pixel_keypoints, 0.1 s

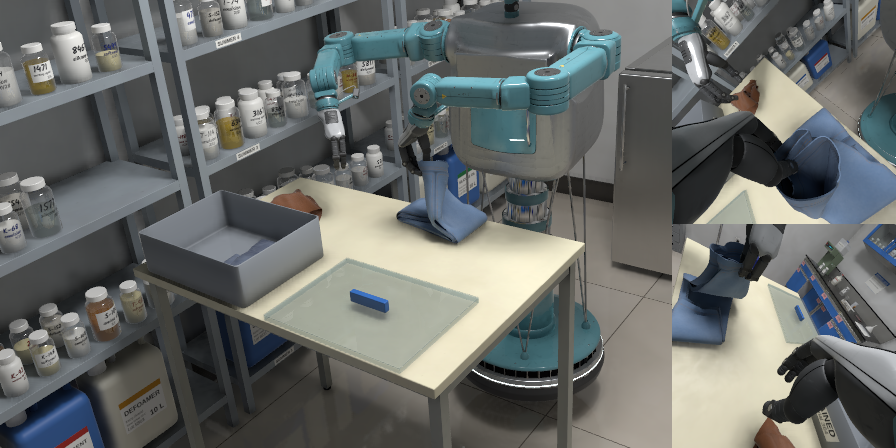R 11 -175 2141, 12 87 48, 7 48 -87, 41, tips 15 19 125, 21 75 126, 4 75 126. L 220 -138 1998, 34 91 24, 69 -7 -72, 0, tips 17 -41 123, 17 -56 125, 4 -50 123. Base. Camera 953, -12 -89 -44

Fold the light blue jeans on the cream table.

R495342499501395501500411497t500499500i500500500m500501500 L564357510582421508576423508t502474488i503521491m500506497 B500500500
